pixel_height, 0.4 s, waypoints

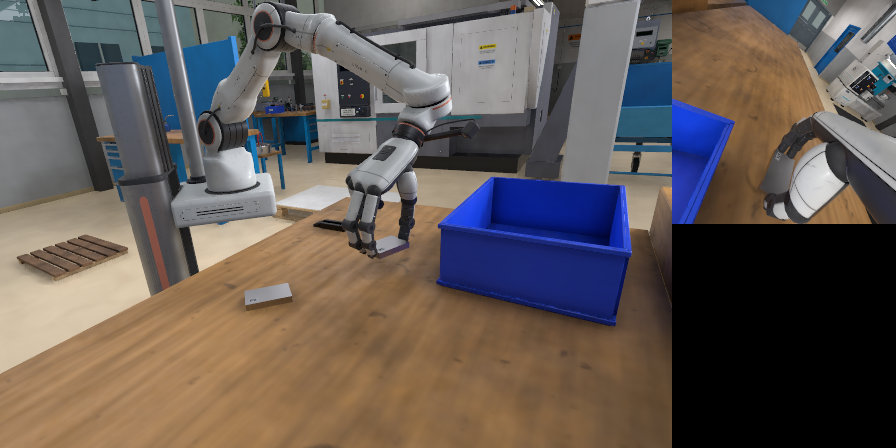R 77 284 670, -2 100 -1, -81 -2 -59, 74, tips 21 17 177, 34 112 178, 9 113 177, -14 59 80, -31 59 73. Camera 346, -2 34 94, 100 7 0

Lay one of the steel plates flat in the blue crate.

R390229081499495499485t503533495i499483498m499485497r500502499l501500500
